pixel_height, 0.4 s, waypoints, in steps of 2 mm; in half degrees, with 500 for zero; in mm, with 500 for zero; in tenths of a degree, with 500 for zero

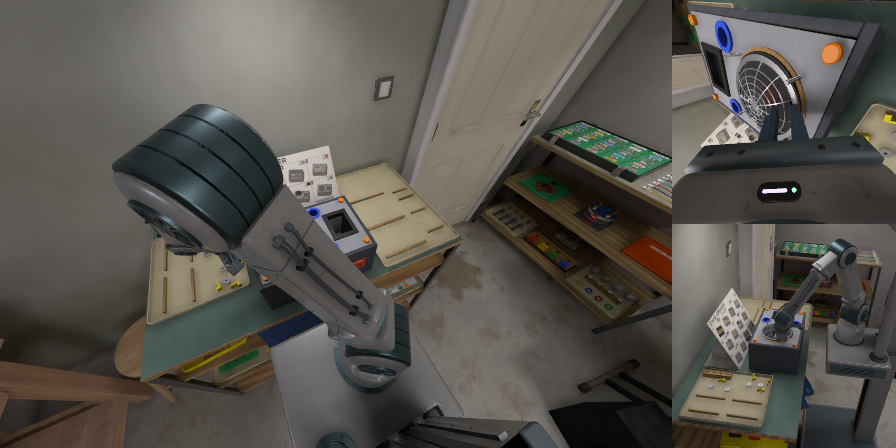R -204 554 370, 48 78 39, -61 62 -49, 16. Base. Camera 1600, 0 77 64, 100 0 0

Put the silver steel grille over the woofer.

R267247522500502500501 B500500500
